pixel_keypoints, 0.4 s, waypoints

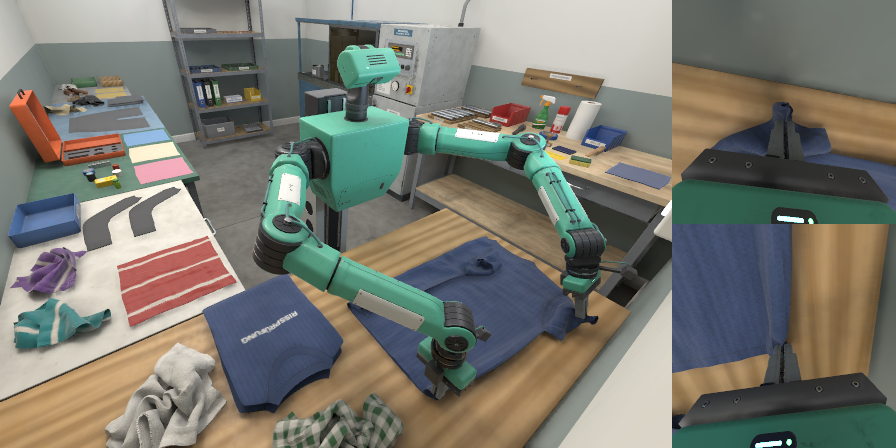R 230 374 682, 2 86 51, 57 41 -72, 3. L 684 246 847, 21 94 27, -82 32 -48, 3. Base. Camera 1555, 3 -82 -58

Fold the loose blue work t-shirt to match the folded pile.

R595666529590722505597729511 L728541519731602512733598507 B500500500
